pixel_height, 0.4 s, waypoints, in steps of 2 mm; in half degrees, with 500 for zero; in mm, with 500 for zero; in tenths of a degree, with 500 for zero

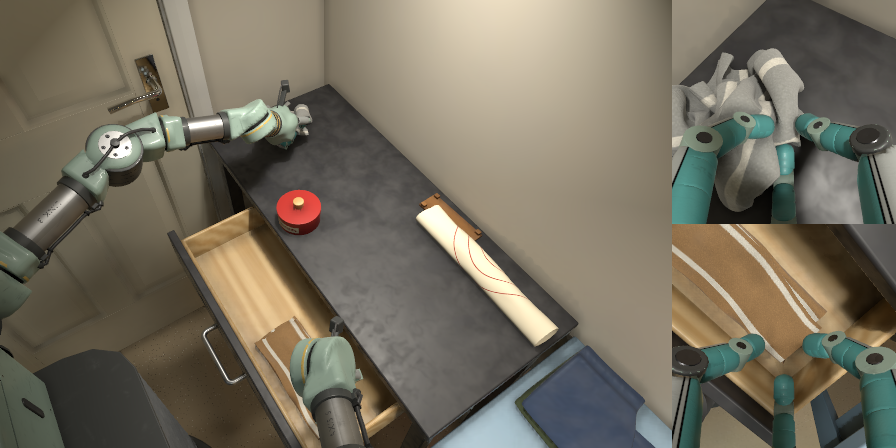R 0 883 299, 3 98 21, 76 11 -64, 36, tips 0 -26 147, 22 13 147, -22 13 147. L -93 857 957, 29 67 69, 92 -38 -2, 20, tips 0 19 147, 15 -9 146, -15 -9 147. Base. Camera 1732, 1 80 60, 100 -2 0

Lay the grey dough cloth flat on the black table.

R327389424500500500499t500501500i500499500m500500500 L293126437500500500480t500481492i479512488m522513488 B500500500
